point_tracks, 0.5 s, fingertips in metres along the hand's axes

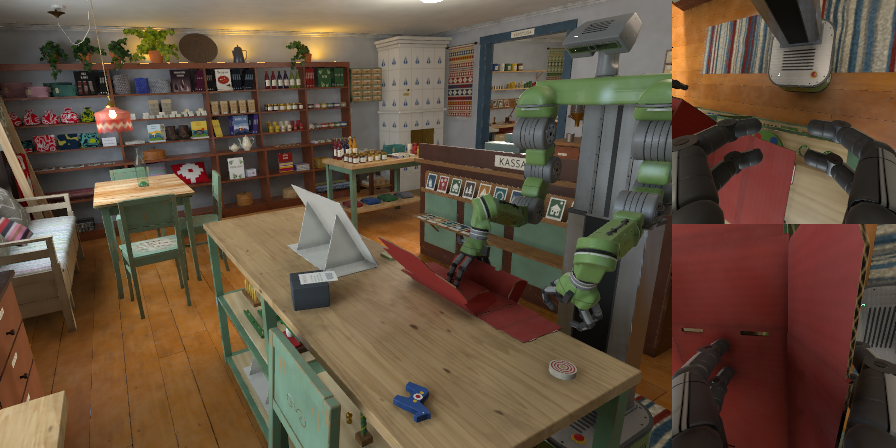R 444 191 1409, -15 97 19, 89 5 46, 121, tips 18 -69 146, 18 67 147, -18 68 147, -18 -70 147. L 608 235 1113, 14 67 73, 55 56 -62, 45, tips 18 30 131, 18 -30 131, -18 -30 130, -18 30 131. Base. Camera 607, -5 -96 -29
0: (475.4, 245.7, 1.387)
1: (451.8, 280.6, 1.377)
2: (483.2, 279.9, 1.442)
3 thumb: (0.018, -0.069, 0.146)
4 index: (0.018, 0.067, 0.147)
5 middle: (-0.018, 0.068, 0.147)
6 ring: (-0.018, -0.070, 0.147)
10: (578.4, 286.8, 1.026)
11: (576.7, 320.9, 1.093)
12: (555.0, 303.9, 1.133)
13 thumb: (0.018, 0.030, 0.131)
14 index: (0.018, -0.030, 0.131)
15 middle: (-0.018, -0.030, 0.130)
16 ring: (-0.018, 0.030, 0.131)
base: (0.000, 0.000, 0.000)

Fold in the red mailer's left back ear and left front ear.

0: (475.2, 247.4, 1.393)
1: (454.8, 283.1, 1.388)
2: (482.4, 280.4, 1.449)
3 thumb: (0.019, -0.063, 0.148)
4 index: (0.018, 0.068, 0.147)
6 ring: (-0.018, -0.062, 0.148)
10: (583.0, 284.9, 1.036)
11: (580.3, 318.7, 1.104)
12: (558.2, 302.1, 1.143)
14 index: (0.018, -0.031, 0.131)
16 ring: (-0.018, 0.030, 0.130)
